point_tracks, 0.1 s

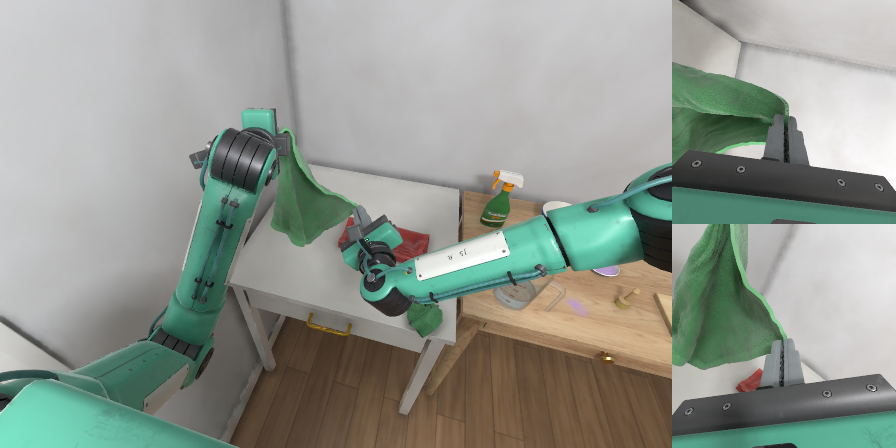R 52 -24 685, -16 -65 74, 76 -56 -32, 2. L -123 -176 619, 2 -44 90, 1 -90 -44, 3. Base. Head 16 44. Camera 1586, 0 -72 -70
0: (372.7, 251.6, 0.596)
1: (354.8, 214.8, 0.689)
2: (362.8, 209.0, 0.682)
10: (257.7, 146.3, 0.511)
11: (271.8, 127.1, 0.614)
12: (272.6, 138.9, 0.624)
base: (0.000, 0.000, 0.000)
head: (0.279, 0.767)

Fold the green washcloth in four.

0: (372.5, 251.6, 0.596)
1: (355.0, 214.5, 0.688)
2: (362.3, 209.2, 0.682)
10: (258.4, 146.0, 0.510)
11: (272.4, 127.4, 0.614)
12: (273.1, 138.1, 0.623)
head: (0.281, 0.767)
